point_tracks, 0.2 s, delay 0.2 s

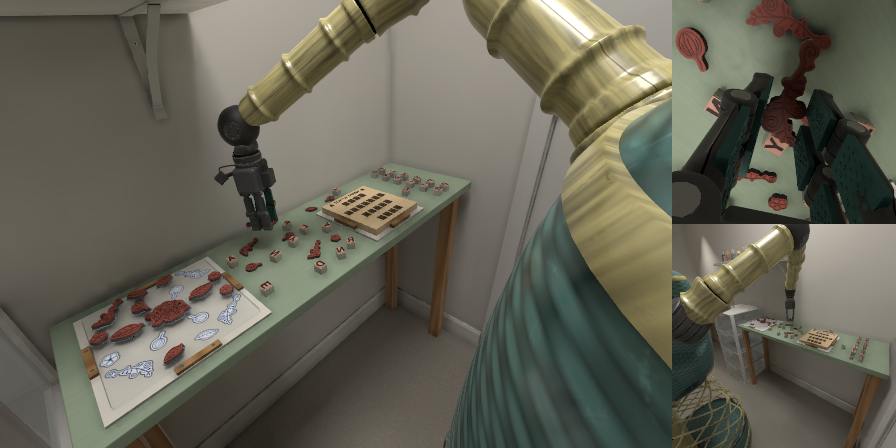R -181 -11 778, 12 86 50, 17 -51 84, 28. Base. Camera 453, -8 -86 -51
0: (251.2, 173.9, 0.719)
1: (259.7, 223.4, 0.758)
2: (266.7, 213.8, 0.799)
base: (0.000, 0.000, 0.000)

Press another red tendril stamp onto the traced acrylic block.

0: (209.9, 190.4, 0.673)
1: (224.4, 238.9, 0.724)
2: (227.9, 234.3, 0.741)
